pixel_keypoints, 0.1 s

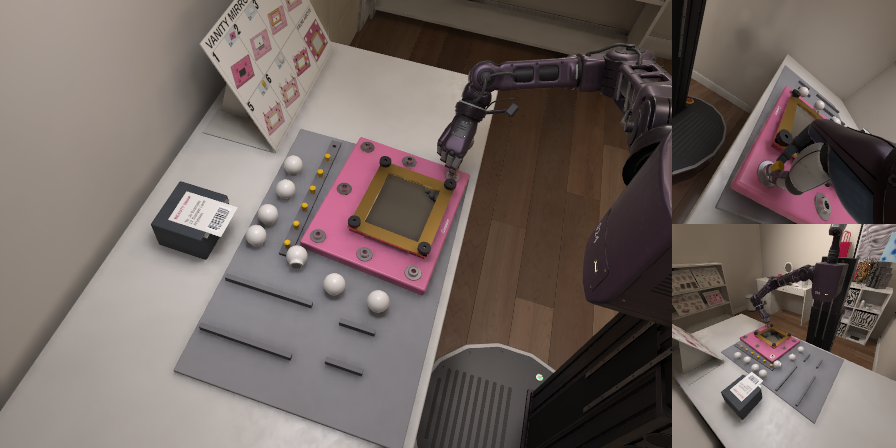R 261 -122 1178, -3 63 78, -51 66 -55, 3, tips 13 28 105, 13 49 105, 5 38 54, -8 36 47, -18 35 43. Base. Camera 943, 4 -57 -82

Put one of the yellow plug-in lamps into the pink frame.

R629355501618414499615420502t500502499i500498499m500500500r500500500l500500500 B500500500
